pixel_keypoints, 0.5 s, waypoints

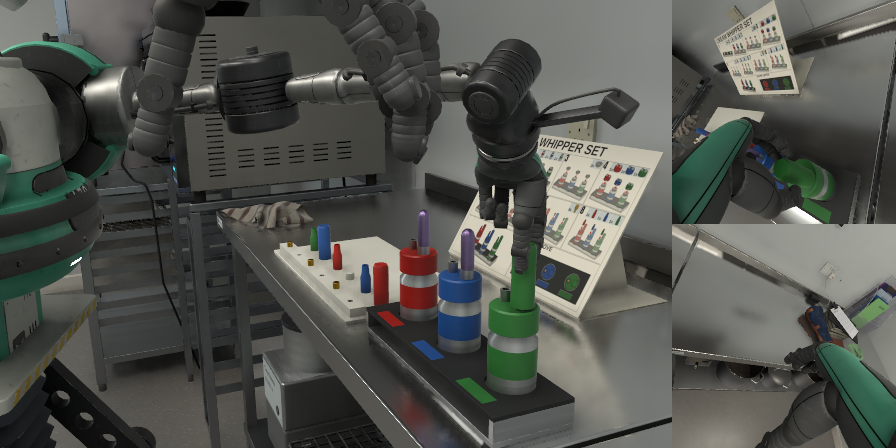R -27 -42 285, 3 97 24, 99 1 -14, 96, tips 15 -12 123, 21 106 124, 4 106 125, -13 107 122, -28 104 102. L 212 35 725, 3 97 24, -38 24 -90, 32, tips 15 -23 124, 24 -70 126, 6 -70 125, -10 -41 66, -22 -39 59. Base. Camera 426, -3 -97 -25

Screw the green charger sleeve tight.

R425065502 L691384498684551505688535493t500495500i500506500m500504500r500500500l500500500 B500500500
